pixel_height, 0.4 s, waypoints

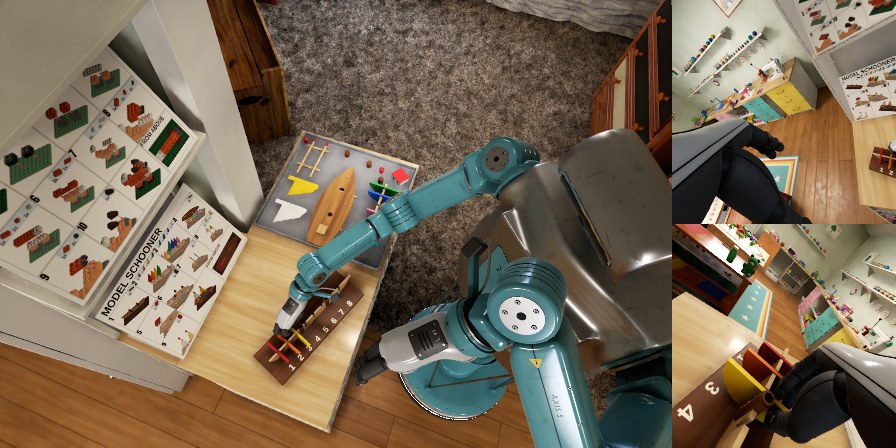R -132 1195 298, -7 99 -8, -66 -11 -75, 13, tips 15 33 125, 21 61 126, 4 61 126. L 89 603 110, 0 100 0, 94 0 33, 96, tips 15 12 123, 21 -106 124, 4 -106 125. Base. Camera 1273, 0 88 47, 100 0 0

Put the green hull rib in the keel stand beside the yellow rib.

R289325085500500500499t500500500i500500500m500500500
